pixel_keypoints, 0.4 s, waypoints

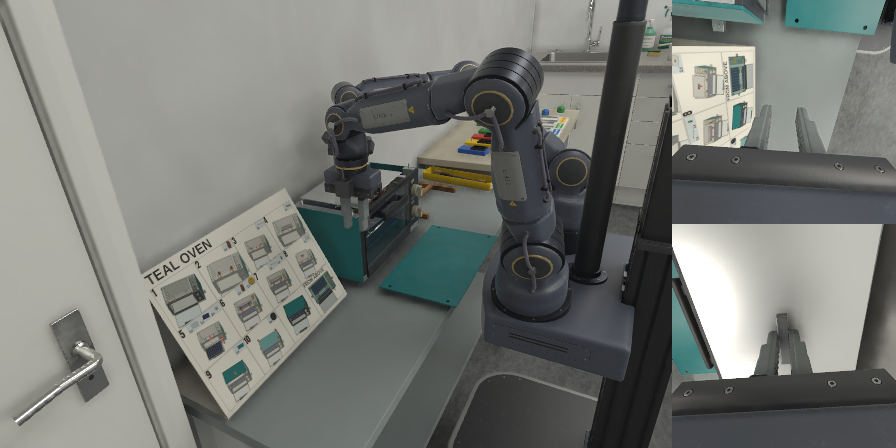R 45 -118 1273, 9 89 45, -85 -17 50, 11. L 42 -2 1003, 9 89 45, 85 17 -50, 27. Base. Camera 667, -9 -89 -45

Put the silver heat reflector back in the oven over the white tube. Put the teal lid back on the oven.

R512370500518435503512434498 L515418501528500501509494501 B500500500
